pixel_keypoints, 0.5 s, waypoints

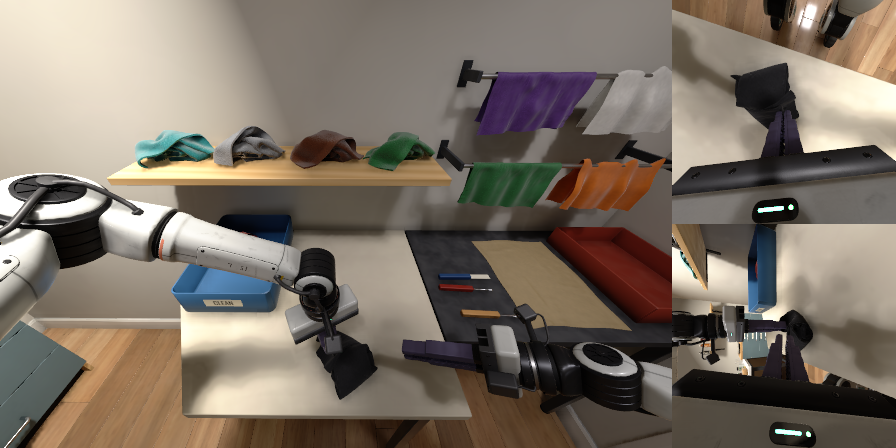R 144 244 434, -85 15 50, 40 80 44, 7. L -16 275 510, 6 77 63, -90 31 -30, 3. Base. Head 0 38. Camera 579, 0 -79 -61

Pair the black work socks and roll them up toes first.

R645699502571679498574692504 L491652523488694516494688516
